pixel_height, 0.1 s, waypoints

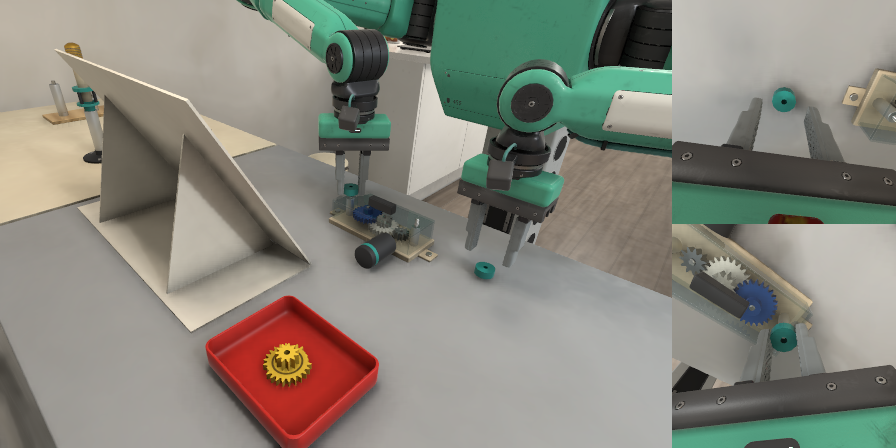R 33 290 618, 0 100 0, -100 0 -5, 25. L 224 305 458, 0 100 0, -73 0 69, 45. Base. Camera 354, 1 51 86, 100 -3 0

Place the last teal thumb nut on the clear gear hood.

R350186064500558500475 L490248049500500500500 B500500500
